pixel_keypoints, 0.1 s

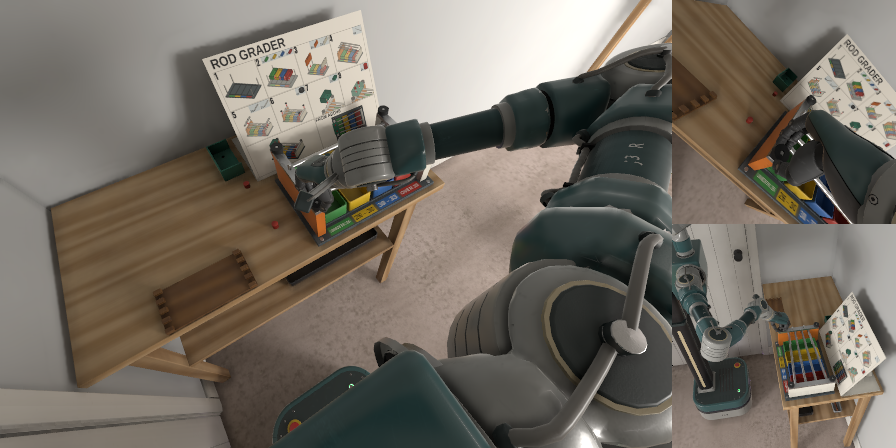R -40 -45 611, 0 52 85, -69 -62 38, 20, tips 14 29 124, 23 64 125, 5 63 125, -10 41 57, -22 41 52. Base. Head -32 59. Camera 630, 0 -52 -85

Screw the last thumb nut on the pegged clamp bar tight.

R475404500481471503476458497t504532487i498488495m500486493r500501499l500500499 B500500500
